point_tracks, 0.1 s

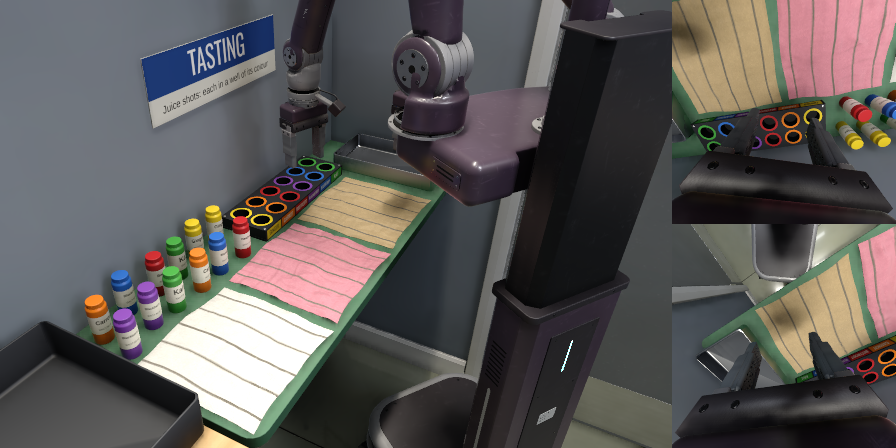R 175 -194 1277, -1 84 54, -74 36 -57, 67. L -69 -150 1199, -1 84 54, -74 35 -57, 67. Base. Camera 706, 2 -84 -54
0: (413.7, 90.6, 1.212)
1: (421.4, 135.3, 1.302)
2: (396.8, 145.5, 1.252)
10: (302.8, 102.5, 1.134)
11: (288.1, 160.6, 1.174)
12: (318.7, 149.6, 1.224)
base: (0.000, 0.000, 0.000)

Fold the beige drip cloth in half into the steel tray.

0: (412.9, 102.7, 1.214)
1: (418.3, 146.7, 1.304)
2: (397.5, 157.1, 1.254)
10: (311.2, 109.4, 1.168)
11: (298.6, 165.6, 1.208)
12: (324.3, 154.2, 1.259)
